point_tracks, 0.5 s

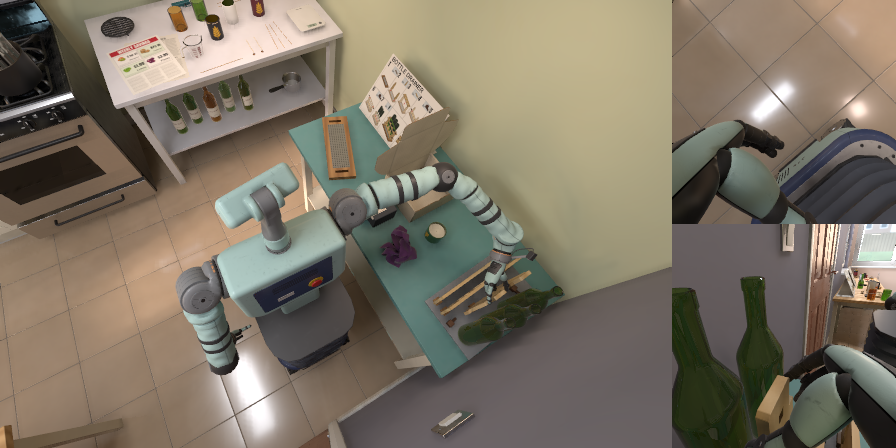R 531 232 1052, 35 85 40, -84 48 -27, 46, tips 12 0 104, 13 79 106, 5 37 62. L -422 494 1484, 58 -17 79, 59 -58 -56, 81, tips 13 10 103, 18 -89 104, 3 -90 105. Base. Camera 2036, 4 -43 -90
0: (491.0, 264.7, 1.004)
1: (503.9, 288.6, 1.060)
2: (489.8, 299.2, 1.043)
3: (0.012, 0.000, 0.104)
4: (0.013, 0.079, 0.106)
5: (0.005, 0.037, 0.062)
10: (221.2, 341.7, 1.388)
11: (248.5, 325.4, 1.456)
12: (239.1, 334.0, 1.512)
13: (0.013, 0.010, 0.103)
14: (0.018, -0.089, 0.104)
15: (0.003, -0.090, 0.105)
base: (0.000, 0.000, 0.000)

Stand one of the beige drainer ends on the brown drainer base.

0: (491.1, 264.6, 1.005)
1: (503.0, 289.2, 1.059)
2: (491.0, 298.3, 1.045)
3: (0.012, 0.007, 0.104)
4: (0.013, 0.072, 0.106)
10: (221.2, 341.7, 1.388)
11: (248.5, 325.3, 1.456)
12: (239.1, 334.0, 1.512)
15: (0.003, -0.089, 0.105)
